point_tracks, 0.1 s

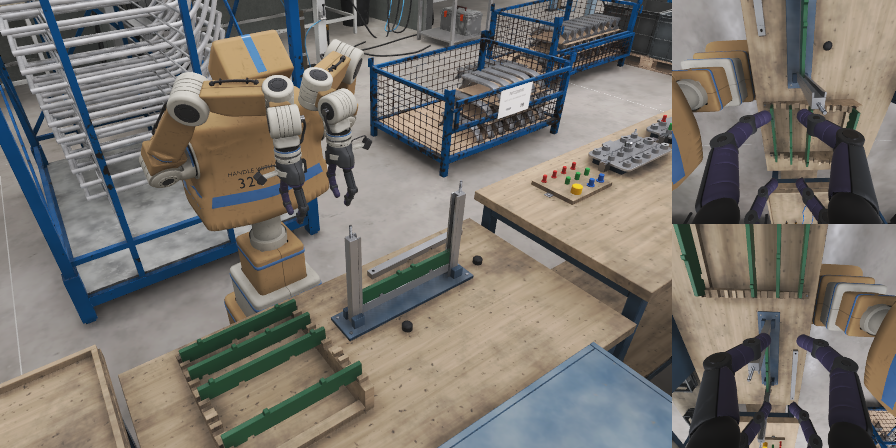R -98 -25 1185, 5 82 57, -53 -46 71, 30, tips 0 -24 146, 0 23 147. L 15 -70 1239, 5 82 57, 53 46 -71, 30, tips 0 23 146, 0 -23 147. Base. Camera 1779, -5 -82 -57
0: (288.7, 168.4, 1.116)
1: (298.9, 217.3, 1.167)
2: (289.1, 208.0, 1.203)
3: (0.000, -0.024, 0.146)
4: (0.000, 0.023, 0.147)
10: (338.8, 152.0, 1.170)
11: (346.4, 199.4, 1.221)
12: (335.7, 191.0, 1.257)
13: (0.000, 0.023, 0.146)
14: (0.000, -0.023, 0.147)
base: (0.000, 0.000, 0.000)

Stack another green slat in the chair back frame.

0: (287.8, 168.5, 1.116)
1: (298.2, 217.5, 1.167)
2: (288.4, 208.1, 1.202)
3: (0.000, -0.023, 0.146)
10: (338.0, 152.0, 1.170)
11: (345.8, 199.5, 1.221)
12: (335.1, 191.0, 1.256)
13: (0.000, 0.024, 0.146)
base: (-0.012, -0.057, 0.000)
